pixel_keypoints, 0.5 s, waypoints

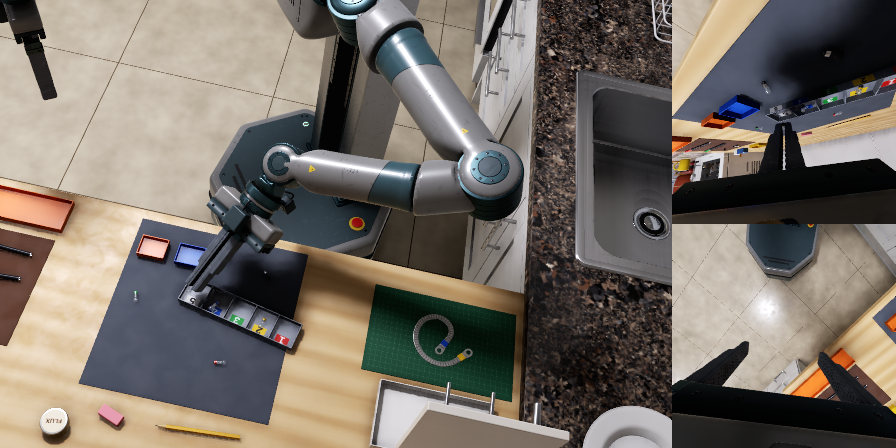R -535 -288 1299, -12 52 85, 40 81 -43, 128. L -243 102 1257, -62 77 14, 72 63 -28, 5. Camera 1188, 12 -52 -85

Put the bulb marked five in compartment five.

R189186500197219500215306500 L402510507367597507355580508
